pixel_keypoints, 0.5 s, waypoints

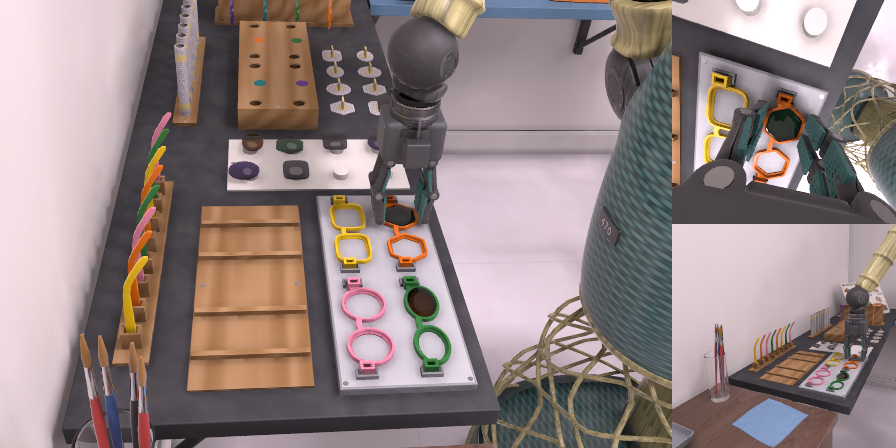R 92 -28 1012, -6 78 62, 99 -1 11, 50. Camera 640, 6 -78 -63

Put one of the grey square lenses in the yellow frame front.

R528309515
